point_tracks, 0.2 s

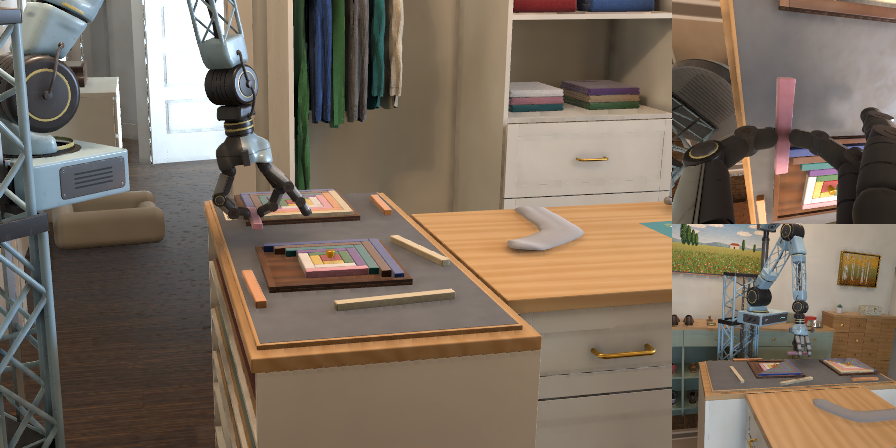R -171 -17 1995, 14 95 28, 97 -19 14, 12, tips 0 -20 158, 30 106 171, 0 16 161, -30 105 171. Base. Camera 575, 0 -97 -26
0: (243.8, 159.3, 1.961)
1: (246.0, 216.1, 1.993)
2: (261.2, 213.2, 1.997)
3: (0.000, -0.020, 0.158)
4: (0.030, 0.106, 0.171)
5: (0.000, 0.016, 0.161)
6: (-0.030, 0.105, 0.171)
base: (0.000, 0.000, 0.000)

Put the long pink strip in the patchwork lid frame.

0: (252.7, 164.0, 1.914)
1: (257.5, 221.6, 1.945)
2: (267.1, 219.8, 1.948)
3: (0.000, -0.017, 0.157)
4: (0.030, 0.107, 0.170)
5: (0.000, 0.011, 0.158)
6: (-0.030, 0.105, 0.170)
